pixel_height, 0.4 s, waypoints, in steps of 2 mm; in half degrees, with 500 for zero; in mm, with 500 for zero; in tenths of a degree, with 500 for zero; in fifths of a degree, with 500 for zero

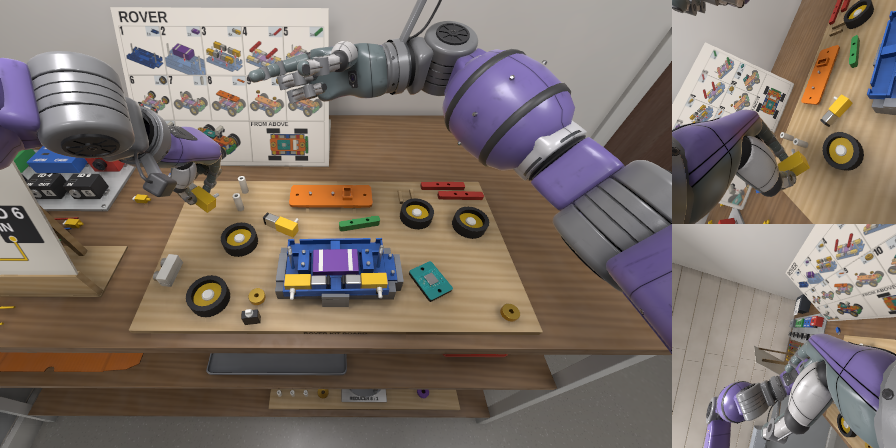R -63 161 364, -67 -20 -72, -73 35 58, 52, tips 15 1 124, 15 92 125, 7 44 75, -10 41 66. L -217 343 353, -30 95 8, -50 -8 -86, 4, tips 16 -34 124, 16 -61 125, 6 -45 63, -10 -42 57. Base. Head 0 50. Camera 1254, 0 77 64, 100 0 0

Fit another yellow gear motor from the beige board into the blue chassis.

R280071547500500500499t500500500i500499500m500500500r500500499 L197181469509532515496t503474489i504526488m500500500r500500500 B500500500
